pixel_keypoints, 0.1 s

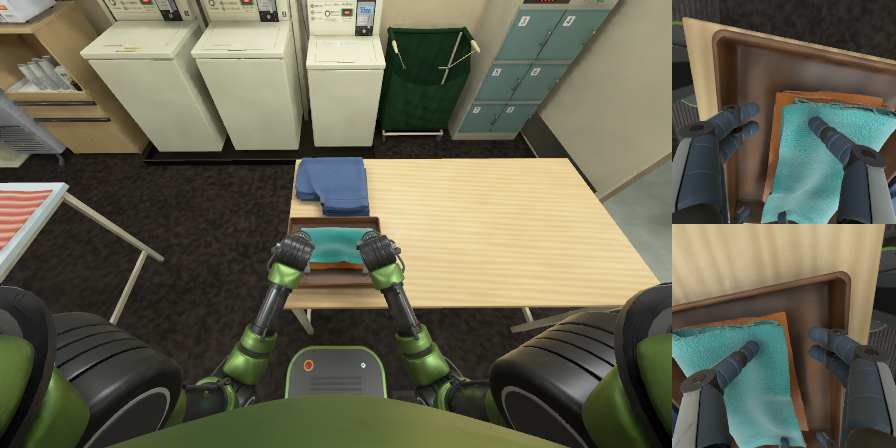R 107 129 810, 0 53 85, -8 85 -52, 54, tips 0 -36 145, 12 35 146, -12 35 146. L -105 128 810, 0 52 85, -9 -85 52, 54, tips 0 36 146, 12 -35 146, -12 -35 147. Base. Head 0 57. Camera 1619, 0 -53 -85

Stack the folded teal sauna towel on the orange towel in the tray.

R535532496530542496530573494t500500500i500500500m500500500 L464532496468540499468574490t500500500i500500500m500499500 B500500500
